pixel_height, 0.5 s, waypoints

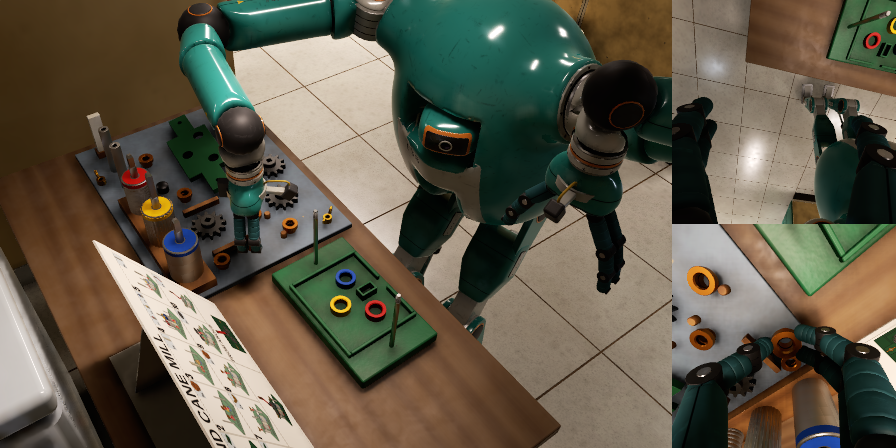R -133 843 766, 0 100 -1, -3 -1 -100, 19, tips 0 -18 145, 12 18 147, -12 18 146. L 300 622 556, 0 100 0, -70 0 71, 126, tips 0 75 145, 12 -74 147, -12 -74 147. Base. Camera 928, 1 73 69, 100 -2 0

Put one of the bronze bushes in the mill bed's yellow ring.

R300273095500500500486t500514495i500489497m500488496 L557245306500500500500 B500500500
